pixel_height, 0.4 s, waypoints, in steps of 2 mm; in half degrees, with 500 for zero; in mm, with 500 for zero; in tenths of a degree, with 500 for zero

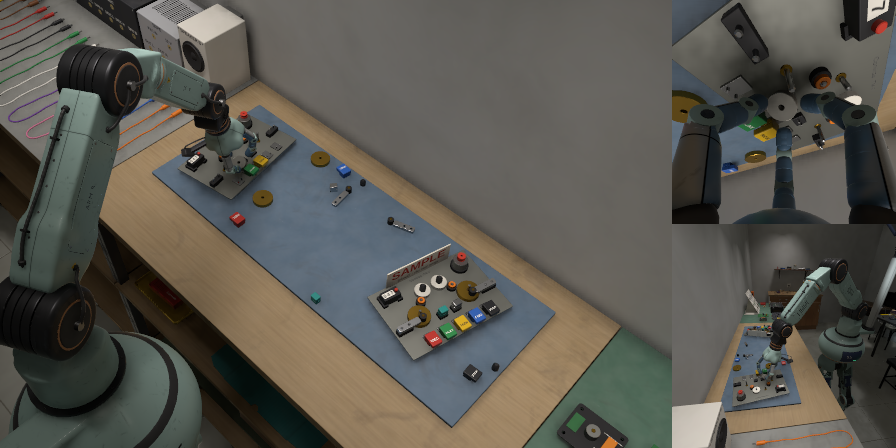R -213 1179 1174, 17 95 28, 2 -28 96, 38, tips 0 -27 147, 23 14 147, -23 13 147. Base. Camera 2085, 1 77 64, 100 -2 0

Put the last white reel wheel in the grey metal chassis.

R237160448499499501499t500499500i500500500m500500500 B500500500
